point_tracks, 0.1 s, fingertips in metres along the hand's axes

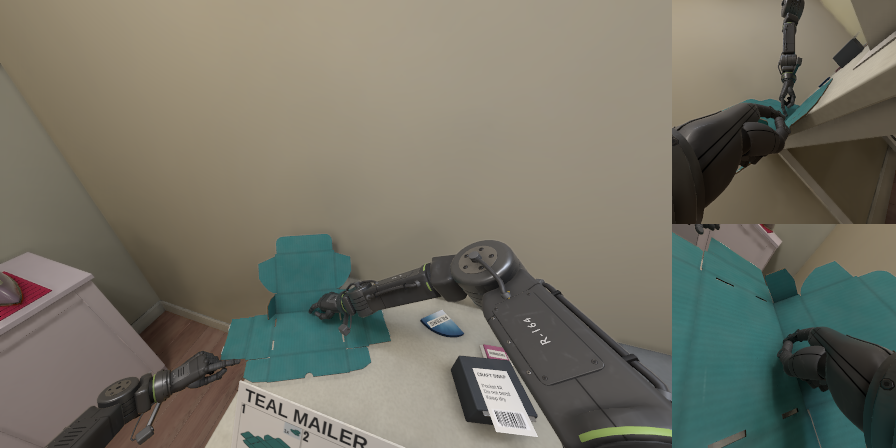R -32 296 705, -10 79 61, -83 -40 39, 0, tips 28 66 80, 24 92 102, 5 34 53, -8 32 49, -18 31 46. L -298 394 596, 57 43 70, -64 77 5, 0, tips 27 -65 79, 24 -92 102, 5 -34 54, -8 -32 49, -18 -32 46. Base. Camera 1449, 0 -83 -56
0: (327.9, 294.3, 0.632)
1: (327.5, 318.8, 0.701)
2: (322.3, 315.3, 0.709)
3 thumb: (0.028, 0.066, 0.080)
4 index: (0.024, 0.092, 0.102)
5 middle: (0.005, 0.034, 0.053)
6 ring: (-0.008, 0.032, 0.049)
7 little: (-0.018, 0.031, 0.046)
10: (174.8, 372.9, 0.512)
11: (220.8, 374.0, 0.597)
12: (225.4, 368.5, 0.596)
13 thumb: (0.027, -0.065, 0.079)
14 index: (0.024, -0.092, 0.102)
15 middle: (0.005, -0.034, 0.054)
16 ring: (-0.008, -0.032, 0.049)
17 little: (-0.018, -0.032, 0.046)
base: (0.000, 0.000, 0.000)

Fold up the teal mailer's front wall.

0: (324.7, 298.1, 0.609)
1: (326.2, 324.0, 0.676)
2: (320.4, 320.9, 0.682)
6 ring: (-0.009, 0.032, 0.049)
10: (174.7, 372.8, 0.512)
11: (220.7, 374.0, 0.596)
12: (225.3, 368.4, 0.595)
13 thumb: (0.027, -0.066, 0.080)
17 little: (-0.019, -0.032, 0.046)
